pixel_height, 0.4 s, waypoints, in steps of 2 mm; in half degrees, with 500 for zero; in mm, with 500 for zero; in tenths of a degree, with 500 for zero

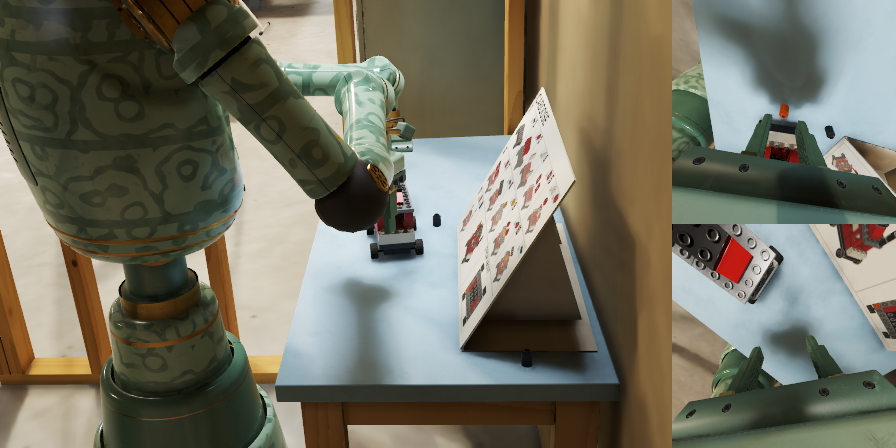R 13 587 1258, -1 100 -1, 81 0 -59, 60. L 45 638 1502, -2 96 -27, 100 1 -2, 34. Base. Camera 1440, -3 42 91, 100 8 0

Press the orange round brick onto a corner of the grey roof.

R367234418501500500500 L385197395495508500500 B500500500
